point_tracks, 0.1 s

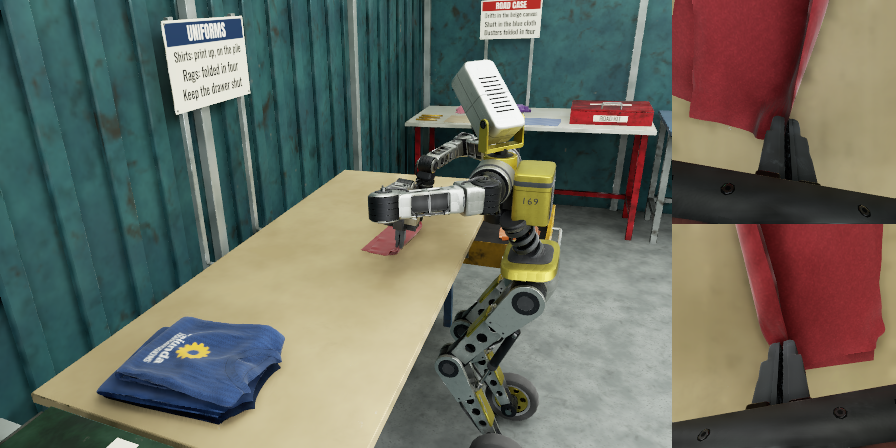R 318 -25 2054, -9 94 33, -92 -21 34, 2. L 218 68 1840, -1 87 49, 91 21 -35, 2. Base. Camera 1620, -5 -93 -37
0: (423.2, 186.3, 2.014)
1: (421.3, 217.1, 2.051)
2: (415.7, 215.9, 2.058)
10: (401.4, 211.9, 1.781)
11: (401.9, 243.6, 1.836)
12: (395.6, 242.2, 1.844)
base: (0.000, 0.000, 0.000)

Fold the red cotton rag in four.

0: (424.5, 189.9, 2.015)
1: (423.2, 220.6, 2.052)
2: (418.1, 219.6, 2.059)
10: (403.2, 215.6, 1.786)
11: (404.0, 247.6, 1.838)
12: (398.4, 246.4, 1.845)
